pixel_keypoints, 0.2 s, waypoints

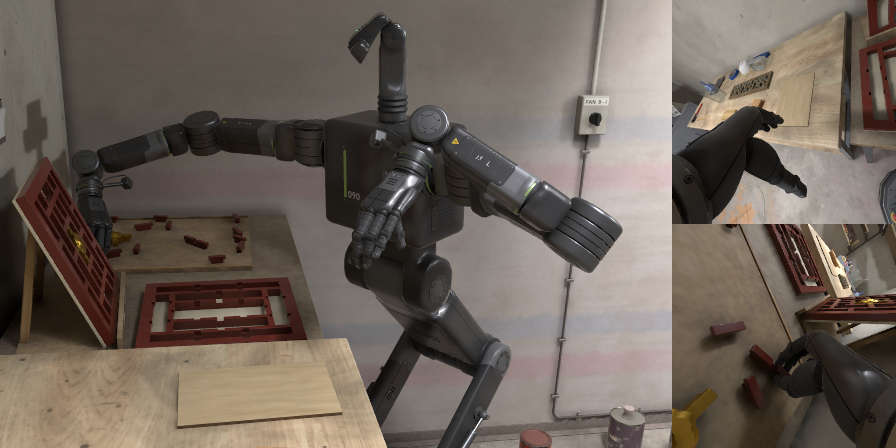R -590 73 1805, -21 97 15, 60 25 -76, 8, tips 15 37 124, 24 59 126, 6 59 126, -10 40 64, -21 39 58. L 73 45 1253, -2 95 30, 70 -20 69, 96, tips 15 12 123, 21 -106 124, 4 -106 125, -13 -107 122, -28 -104 102. Base. Camera 1497, 2 -95 -30

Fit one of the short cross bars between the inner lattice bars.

R268469499258538498261542501t502514495i499494498m500492497r500500497l501500498 L544435500 B500500500
